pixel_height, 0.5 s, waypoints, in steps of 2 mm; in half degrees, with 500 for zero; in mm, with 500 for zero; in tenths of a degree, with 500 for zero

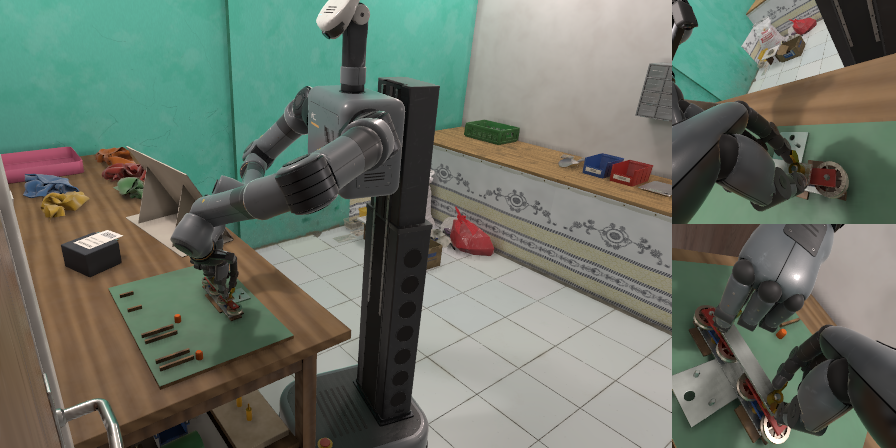R -317 654 1157, 0 100 0, -48 0 -88, 3, tips 9 32 123, 25 60 124, 6 44 74, -13 40 65. L -259 655 1067, -1 100 0, -25 0 -97, 6, tips 24 -31 124, 25 -62 125, 6 -45 63, -14 -43 57. Base. Camera 1511, 1 40 92, 100 -3 0

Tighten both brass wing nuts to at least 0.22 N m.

R208268432501475500510t509493500i500507501m500500501r500500502 L225286432500471500507t492505500i500494500m500500511r500503510
